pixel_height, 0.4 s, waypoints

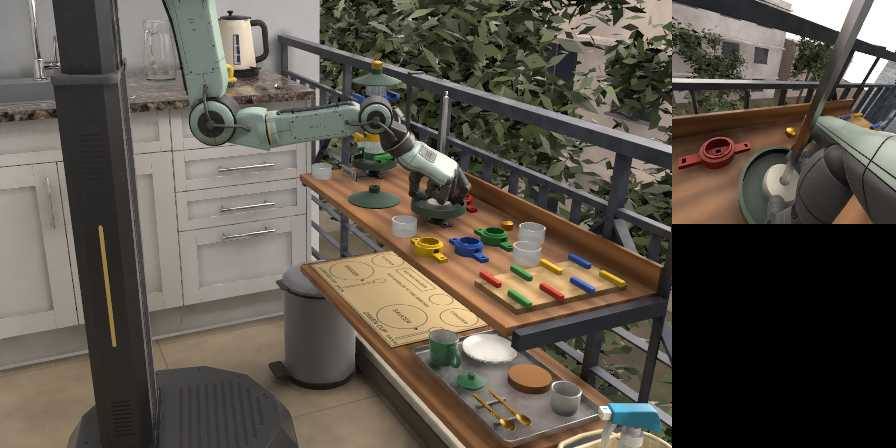R 241 521 1513, 14 93 33, 92 0 -39, 32, tips 22 22 134, 21 91 135, 8 54 76, -13 52 67. Base. Camera 570, 0 36 93, 100 -1 0

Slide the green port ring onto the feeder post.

R438199052500500500506t497495507i498505506m500499511r500496510 B500500500
